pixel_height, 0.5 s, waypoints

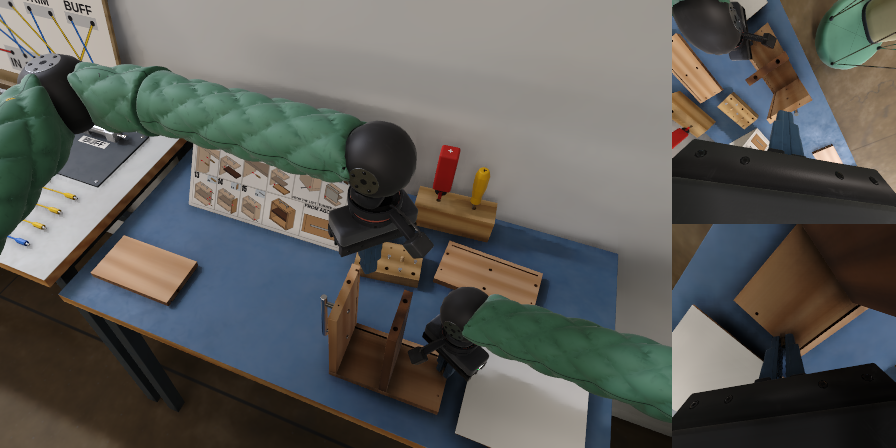R 213 897 394, 0 100 0, -63 0 78, 6. L 49 589 422, 0 100 1, -92 0 -39, 0. Base. Camera 931, 0 76 65, 100 0 0

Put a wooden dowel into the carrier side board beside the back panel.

R445368030500500500494 L368262343 B500500500
